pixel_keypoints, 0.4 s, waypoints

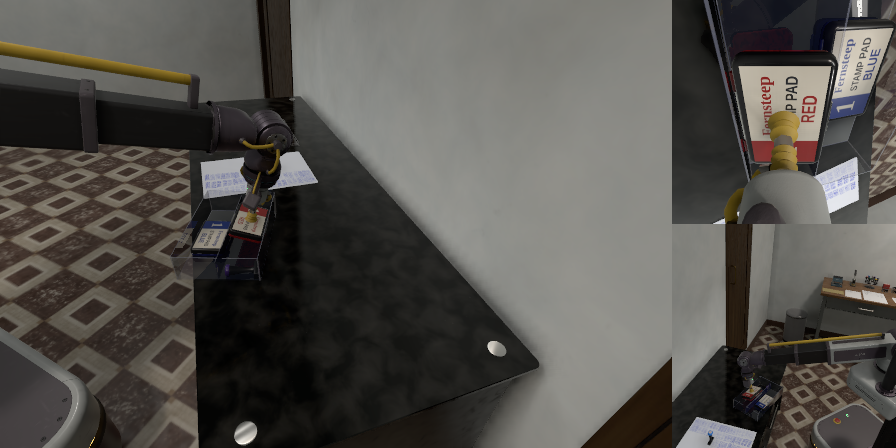R -176 -9 723, -30 77 55, -92 -10 -37, 0. Camera 471, 3 -81 -58

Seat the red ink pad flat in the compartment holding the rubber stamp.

R421430515421504515411503517
